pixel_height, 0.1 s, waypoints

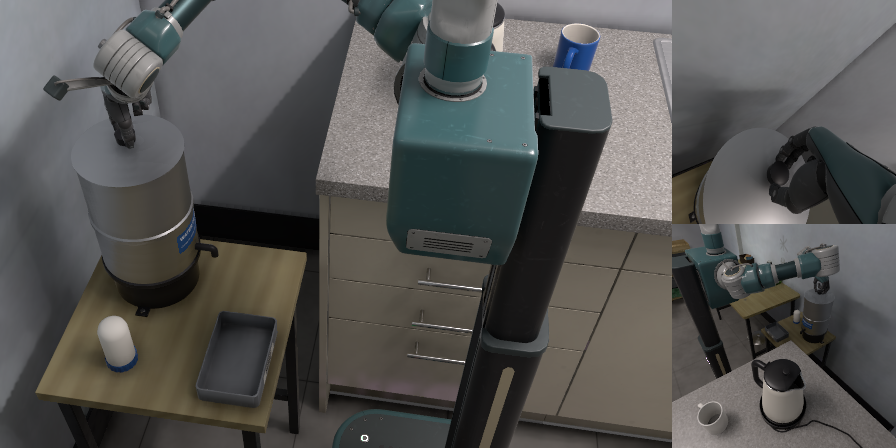R -332 821 984, 0 100 -1, -39 0 92, 28, tips 15 24 125, 24 68 126, 6 66 126, -10 40 66, -21 39 59. Base. Camera 1189, 1 72 69, 100 -2 0

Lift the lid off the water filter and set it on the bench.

R125131368500500500485t501511497i499492498m500496497r500500497l500501498 B500500500
